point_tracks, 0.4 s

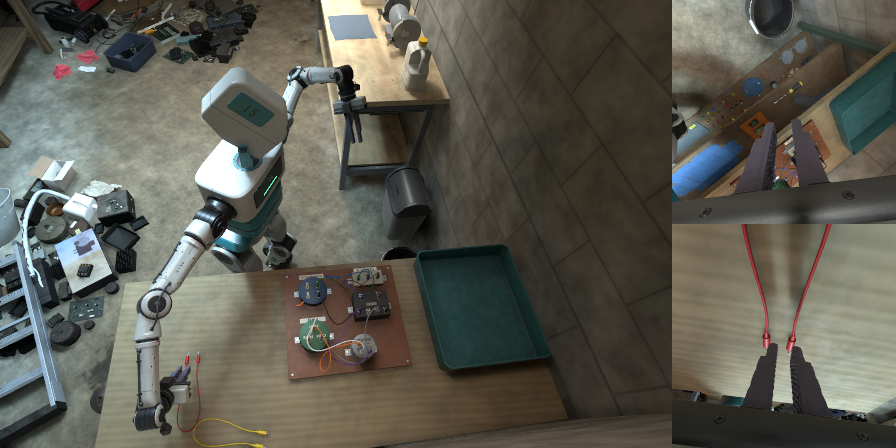R -527 507 1239, -6 -9 99, -100 3 -6, 17. L 86 -350 1491, 22 87 45, 91 -2 -41, 20. Base. Camera 1411, 6 -51 -86
0: (168.9, 388.6, 1.119)
1: (188.2, 369.2, 1.240)
2: (177.2, 369.8, 1.238)
10: (349.9, 109.8, 1.437)
11: (360.3, 138.3, 1.483)
12: (351.2, 139.4, 1.499)
base: (0.000, 0.000, 0.000)

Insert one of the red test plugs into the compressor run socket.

0: (165.1, 389.6, 1.119)
1: (184.7, 370.4, 1.239)
2: (173.6, 370.7, 1.237)
10: (350.0, 109.8, 1.437)
11: (360.3, 138.3, 1.483)
12: (351.2, 139.4, 1.500)
